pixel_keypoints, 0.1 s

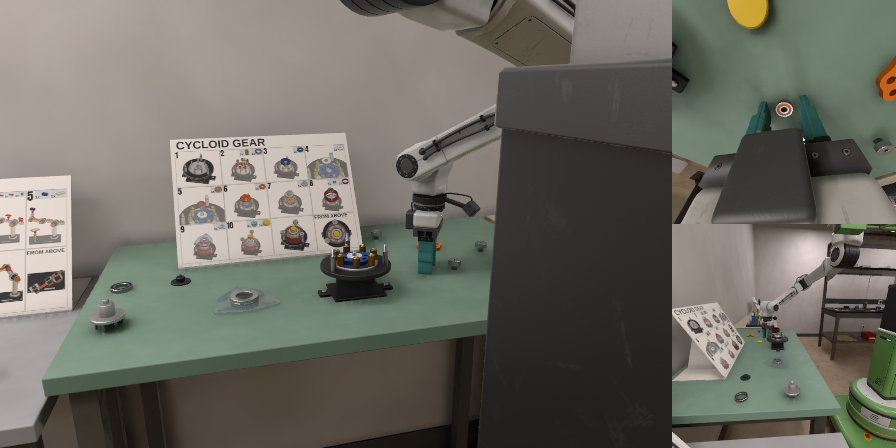R 193 85 1058, 1 96 27, 31 -26 91, 42. Base. Camera 389, -1 -96 -28

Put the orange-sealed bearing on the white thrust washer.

R591477500588560518590556483 B500500500
